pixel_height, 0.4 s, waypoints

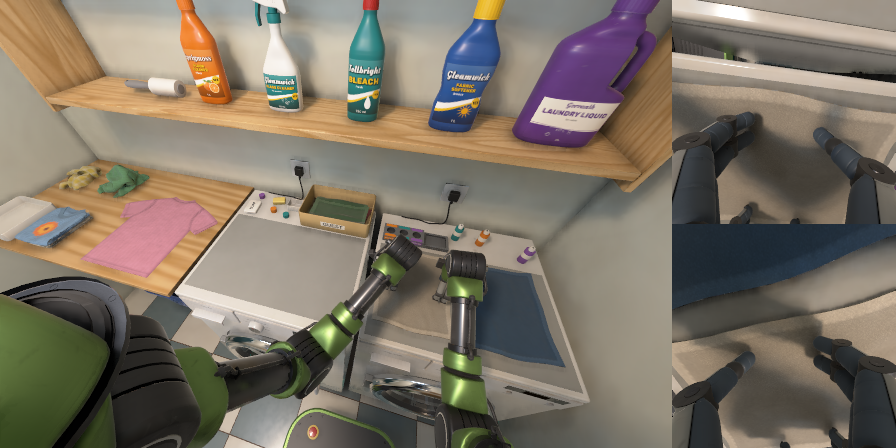R 344 729 401, 0 100 0, -41 0 -91, 64, tips 0 -41 146, 12 40 146, -12 40 147. L 184 728 444, 0 100 0, 23 0 97, 64, tips 0 41 145, 12 -40 147, -12 -40 147. Base. Camera 756, 0 73 69, 100 0 0

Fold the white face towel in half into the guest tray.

R439288019500500500501t500500500i500500500m500500500 L389276019500500500501t500500500i500500500m500500500 B500500500
